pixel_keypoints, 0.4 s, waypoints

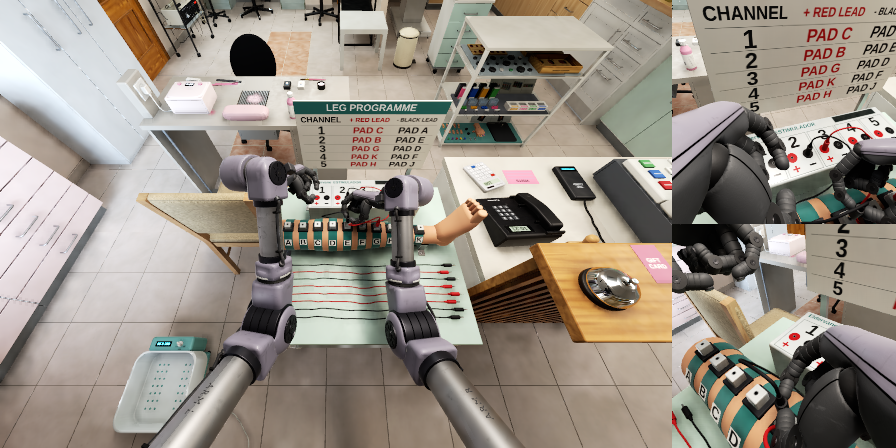R 35 -13 692, -51 72 47, -45 -69 57, 0, tips 14 36 108, 22 56 110, 5 46 62, -12 44 55, -28 41 51. L -57 -83 635, 58 54 61, -5 77 -63, 8, tips 15 -30 108, 22 -63 109, 5 -44 74, -11 -40 66, -27 -38 59. Base. Head 0 60. Camera 1579, 0 -50 -87

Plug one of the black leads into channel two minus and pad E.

R533448508511495512510492504t502510495i499490494m500500500r500500500l500500500 L449411500479459504480452496t500500500i500500499m500500500r500500500l500500500 B500500500 E501500
